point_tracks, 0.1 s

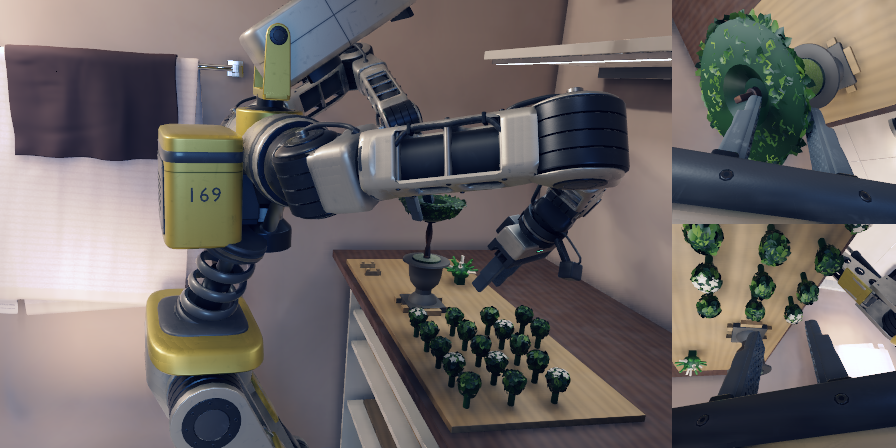R 255 93 948, -42 67 62, -76 11 -64, 39. L 172 -36 1141, 28 70 66, -50 69 -52, 42. Base. Camera 1255, 6 -97 -25
0: (534.5, 231.9, 0.874)
1: (499.0, 276.3, 0.967)
2: (477.8, 282.6, 0.929)
10: (410.0, 158.6, 1.062)
11: (414.8, 215.7, 1.125)
12: (427.9, 194.7, 1.157)
base: (0.000, 0.000, 0.000)

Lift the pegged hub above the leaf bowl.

0: (534.6, 231.6, 0.874)
1: (499.1, 276.1, 0.967)
2: (478.0, 282.5, 0.929)
10: (409.8, 156.1, 1.058)
11: (413.9, 214.7, 1.119)
12: (428.5, 191.4, 1.155)
base: (0.000, 0.000, -0.001)
